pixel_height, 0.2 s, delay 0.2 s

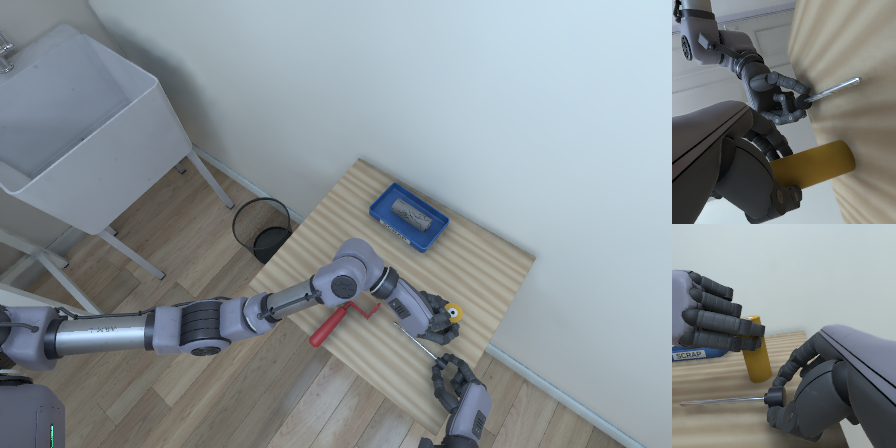R 165 782 66, -27 62 73, 79 -29 54, 8, tips 14 30 124, 22 62 126, 5 44 63, -12 43 56, -28 40 51. L 171 728 157, 89 44 12, -13 0 99, 30, tips 15 -27 123, 23 -71 125, 5 -72 124, -11 -40 63, -27 -38 57. Base. Camera 802, -6 89 45, 100 7 0

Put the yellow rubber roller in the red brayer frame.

R443365020500500500492t503513496i499488496m500500500r500500500l500499501 L446313079499500501485t505464484i498522494m500521493r500500496l500500497
